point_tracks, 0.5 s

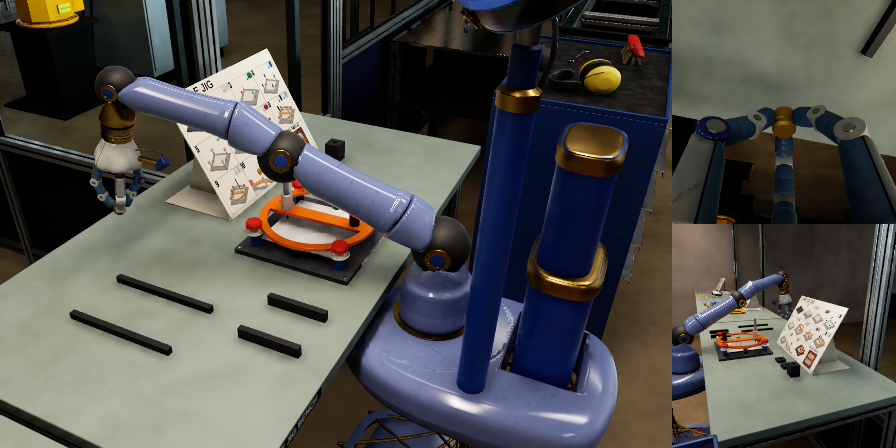R -440 -42 1267, -17 82 54, -63 33 -70, 18, tips 0 -17 146, 15 8 147, -14 8 146. Base. Camera 747, 0 -85 -53
0: (117.0, 149.8, 1.202)
1: (126.0, 199.3, 1.280)
2: (109.7, 205.1, 1.254)
3: (0.000, -0.017, 0.146)
4: (0.015, 0.008, 0.147)
5: (-0.014, 0.008, 0.146)
base: (0.000, 0.000, 0.000)

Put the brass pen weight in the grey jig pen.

0: (134.3, 139.0, 1.197)
1: (139.2, 190.4, 1.271)
2: (129.5, 193.8, 1.255)
3: (0.000, -0.007, 0.142)
4: (0.001, 0.000, 0.139)
5: (-0.002, 0.002, 0.139)
